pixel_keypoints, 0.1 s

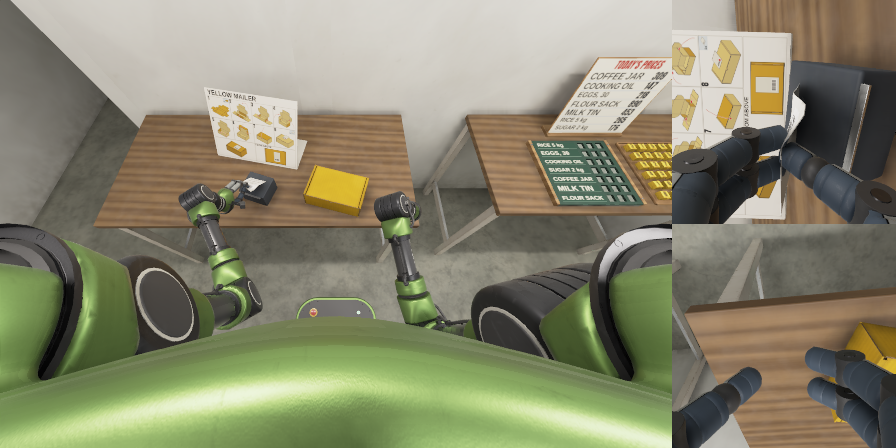R 221 -30 827, 0 7 100, -100 0 0, 30, tips 0 -24 145, 12 23 146, -12 23 146. L -371 -148 904, 29 -56 78, -16 77 62, 0, tips 0 5 143, 12 -6 146, -12 -5 146. Base. Head 0 66. Camera 910, 0 -41 -91

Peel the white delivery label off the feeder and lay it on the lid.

R569481500t500500500i500501500m500501500 L384451454405435461405428460t500484492i500516492m500515493 B500500500
